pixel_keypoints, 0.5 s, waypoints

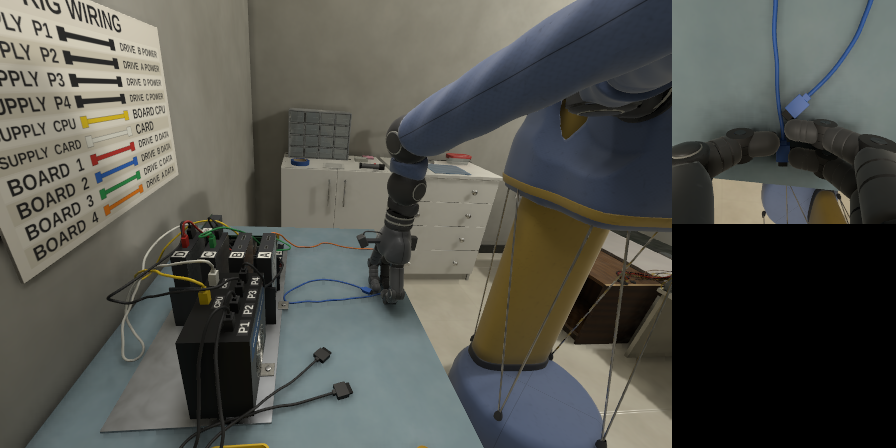R 110 165 705, -12 91 39, -15 -41 90, 6, tips 0 -16 157, 15 10 158, -15 15 159. Base. Camera 1231, 7 -91 -41

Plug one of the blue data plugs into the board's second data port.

R558533496549605501547597492t500504499i500498499m500495499 B500500500
